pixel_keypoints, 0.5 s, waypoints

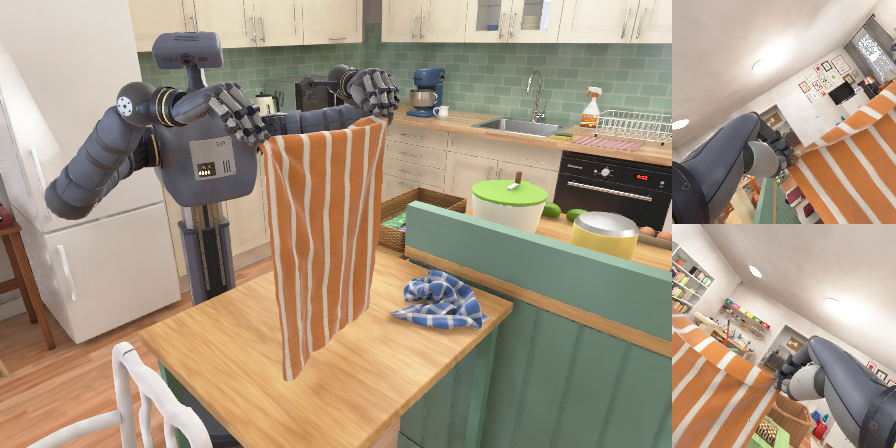R -122 -140 714, 73 68 1, 57 -61 -55, 0, tips 15 39 125, 21 51 126, 5 50 125, -12 47 122, -28 49 109. L 86 -227 913, 30 86 -40, -27 48 83, 0, tips 14 -38 125, 21 -51 126, 5 -50 126, -12 -47 121, -28 -49 109. Base. Camera 679, -2 -92 -40

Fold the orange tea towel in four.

R370260477424342473430328472t504532485i498482492m500493496r500500500l500500500 L528245481546312476549301475t505468485i497518493m500507496r500500500l500500500 B500500500
